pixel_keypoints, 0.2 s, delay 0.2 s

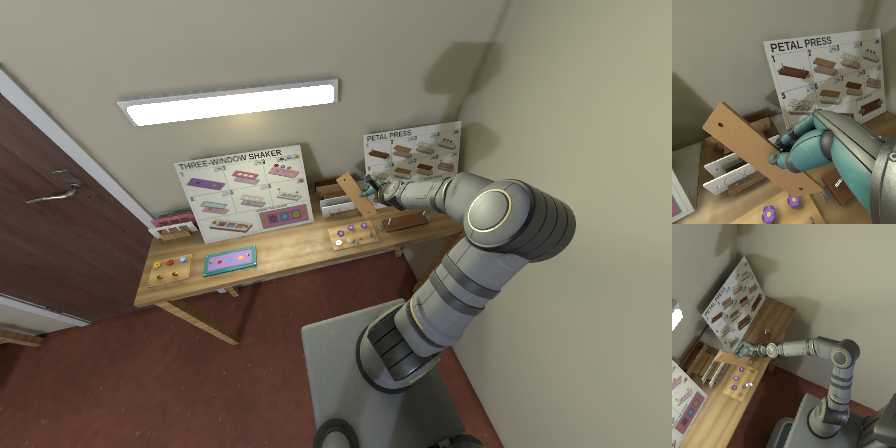R 95 -105 783, -64 21 74, 53 -58 62, 0, tips 13 32 105, 19 43 106, 3 45 105. Base. Camera 1543, 0 -62 -79

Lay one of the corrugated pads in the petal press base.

R570456498536463489538461491t502512496i498493497m500497499 B500500500
